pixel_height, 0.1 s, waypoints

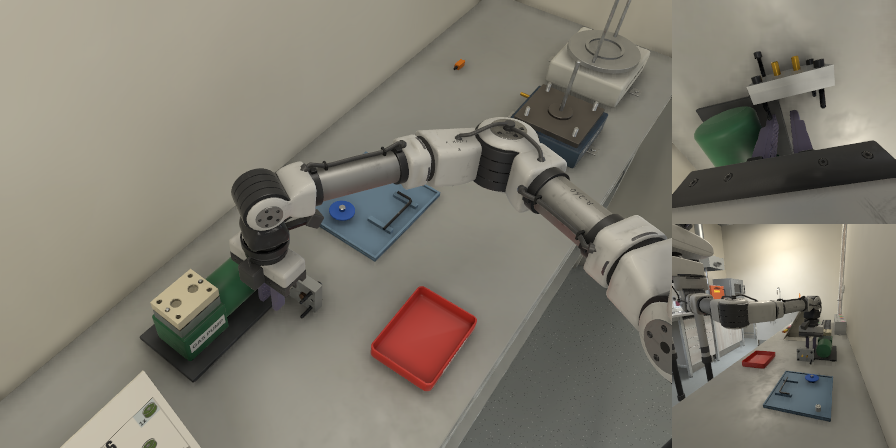R -82 828 571, 1 100 -1, 78 -1 -63, 18. Base. Camera 866, 2 75 66, 100 -3 0

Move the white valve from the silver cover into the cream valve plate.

R279289036498500502500 B500500500
